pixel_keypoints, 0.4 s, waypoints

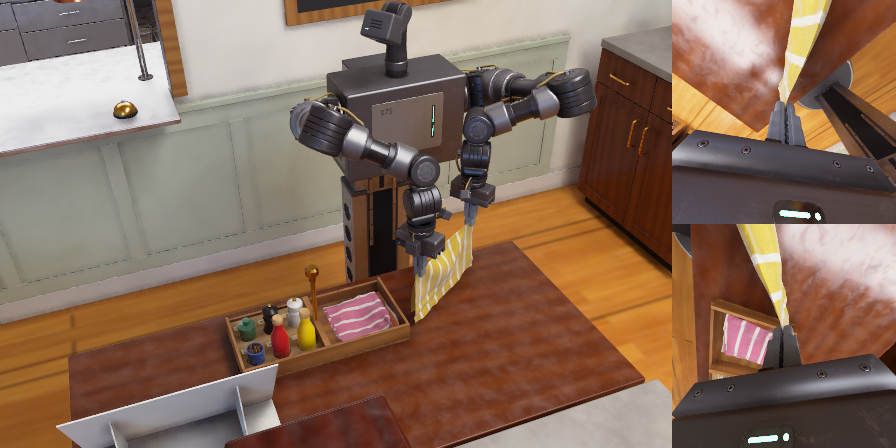R 209 117 1735, 4 82 57, 80 32 -51, 2. L 367 -9 1902, 4 82 58, -80 -32 51, 2. Base. Camera 1272, -4 -82 -57

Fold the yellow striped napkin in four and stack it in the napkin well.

R585520505578575506589580504 L636447505628500506638504503 B500500500
